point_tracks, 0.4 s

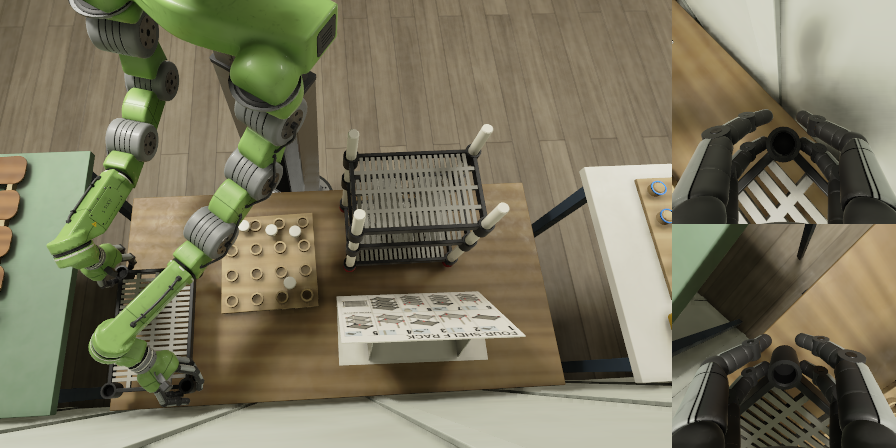R -595 123 1177, -9 28 96, 64 -72 27, 25, tips 18 -21 147, 18 20 147, -18 25 148, -18 -24 148. L -366 411 1072, 43 65 63, -67 70 -26, 25, tips 18 21 147, 18 -20 146, -18 -25 148, -18 24 148. Base. Camera 1266, 2 -33 -94
0: (97.9, 259.4, 1.062)
1: (110.7, 274.2, 1.171)
2: (123.5, 261.8, 1.183)
3: (0.018, -0.021, 0.147)
4: (0.018, 0.020, 0.147)
5: (-0.018, 0.025, 0.148)
6: (-0.018, -0.024, 0.148)
10: (154.5, 367.0, 0.996)
11: (181.1, 395.3, 1.066)
12: (194.8, 380.9, 1.078)
13: (0.018, 0.021, 0.147)
14: (0.018, -0.020, 0.146)
15: (-0.018, -0.025, 0.148)
16: (-0.018, 0.024, 0.148)
base: (0.000, 0.000, 0.000)

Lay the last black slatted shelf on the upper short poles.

0: (88.9, 254.7, 1.022)
1: (103.0, 270.5, 1.131)
2: (116.5, 257.6, 1.143)
4: (0.018, 0.021, 0.147)
5: (-0.018, 0.014, 0.145)
6: (-0.018, -0.012, 0.144)
10: (147.1, 366.8, 0.956)
11: (175.3, 396.3, 1.026)
12: (189.7, 381.2, 1.038)
14: (0.018, -0.021, 0.147)
15: (-0.018, -0.013, 0.144)
16: (-0.018, 0.014, 0.145)
